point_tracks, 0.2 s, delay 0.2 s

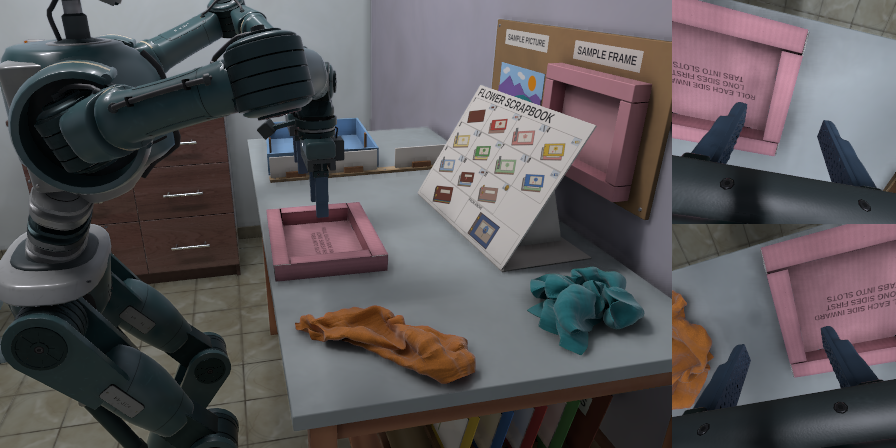R -30 -38 968, 3 92 38, -16 -37 91, 70. L -76 -134 1186, 3 91 41, -16 -40 90, 70. Base. Camera 503, -2 -91 -41
0: (315.5, 134.5, 0.922)
1: (321.7, 210.2, 0.927)
2: (315.0, 193.1, 1.009)
10: (296.5, 105.8, 1.137)
11: (297.7, 155.1, 1.227)
12: (302.0, 167.5, 1.146)
base: (0.000, 0.000, 0.000)

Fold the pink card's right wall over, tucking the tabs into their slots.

done
